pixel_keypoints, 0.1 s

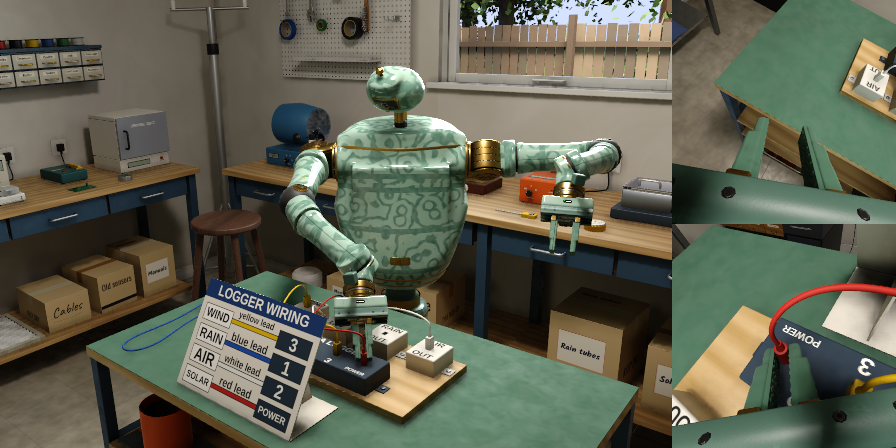R 56 264 1302, 4 84 -54, -100 5 0, 12. L 505 54 1435, -24 88 -40, -93 -9 36, 32. Base. Camera 1603, -3 -95 -30

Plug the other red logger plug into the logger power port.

R523612499531692499522692499 L729465499712534499736537499
